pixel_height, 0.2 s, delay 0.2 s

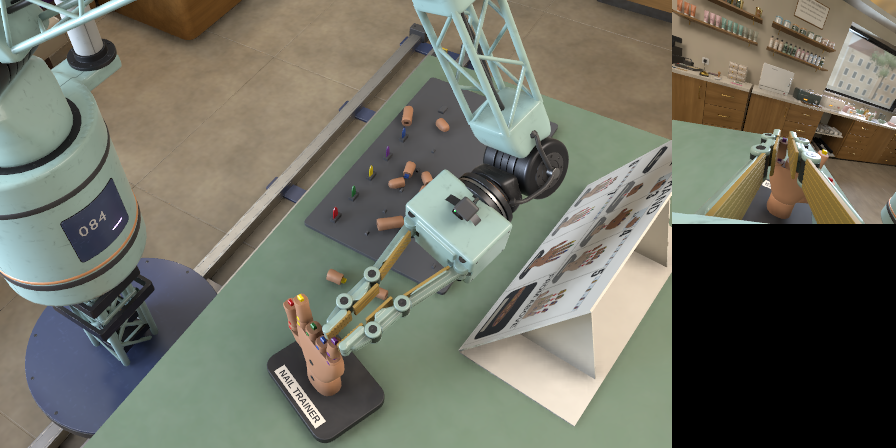R -23 780 457, -74 20 -64, -67 -16 72, 15. Base. Camera 968, -4 78 63, 100 5 0

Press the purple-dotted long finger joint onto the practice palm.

R344331187499501500493 B500500500
